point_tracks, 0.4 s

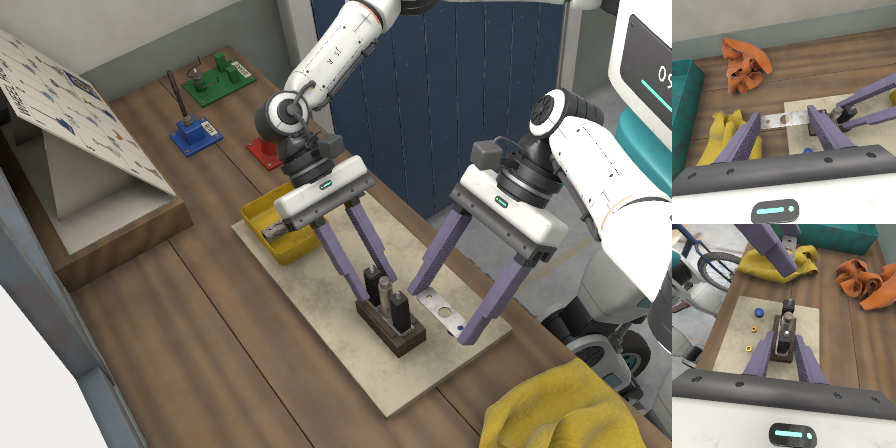R 53 81 998, 49 87 10, -82 49 -30, 36. L 130 103 869, -47 82 32, -56 -56 61, 82. Camera 876, -14 -67 -73
0: (330.8, 206.3, 0.985)
1: (389.3, 271.5, 1.006)
2: (356.7, 292.6, 0.989)
10: (496.7, 226.5, 0.830)
11: (416.2, 282.7, 0.900)
12: (471.6, 336.3, 0.837)

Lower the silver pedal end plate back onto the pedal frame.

0: (325.0, 195.4, 0.984)
1: (383.6, 261.0, 1.005)
2: (350.9, 281.9, 0.988)
10: (486.3, 214.2, 0.846)
11: (410.5, 272.7, 0.913)
12: (459.0, 319.4, 0.856)
